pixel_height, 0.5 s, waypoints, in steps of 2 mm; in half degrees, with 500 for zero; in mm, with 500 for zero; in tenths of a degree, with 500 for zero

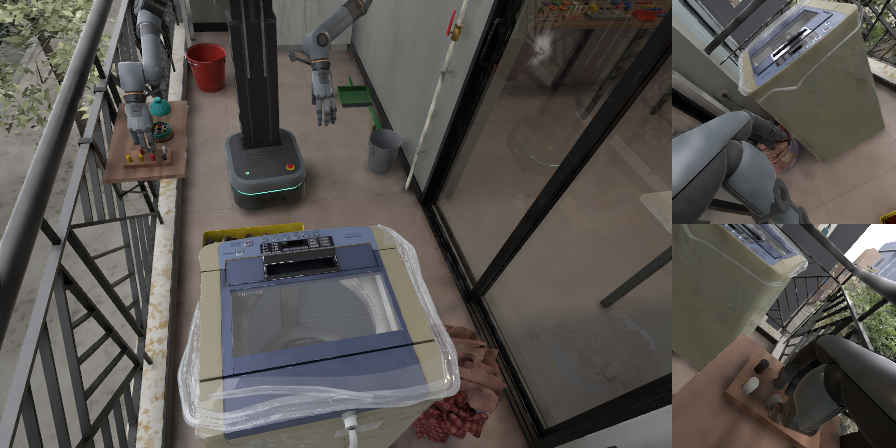R -539 901 1031, 2 100 -7, 22 -7 -97, 17, tips 17 30 124, 25 63 124, 6 64 124, -13 40 67. L 11 824 1176, 0 100 0, -29 0 96, 96, tips 17 13 122, 29 -106 123, 6 -107 125, -18 -107 121. Base. Camera 1770, 7 77 63, 100 -9 0

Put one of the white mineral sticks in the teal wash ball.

R151147428499500500499t500500499i500500500m500499499r500500499 L318111473 B500500500
